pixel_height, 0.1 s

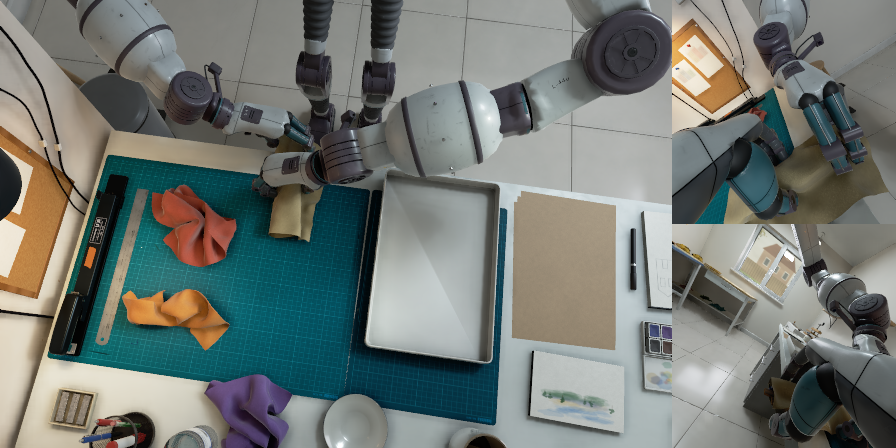R -91 1030 500, 41 91 -10, 88 -42 -21, 51, tips 21 23 153, 30 93 155, 6 96 154. L -93 1013 392, -2 100 -1, 100 2 -7, 50, tips 21 -23 153, 29 -94 154, 6 -93 154. Base. Camera 1038, 1 96 29, 100 -1 0

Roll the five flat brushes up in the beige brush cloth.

R293144007499500495497t500501500i500499500m500499500 L289186025500500500506t500503500i500498500m500497500 B500500500
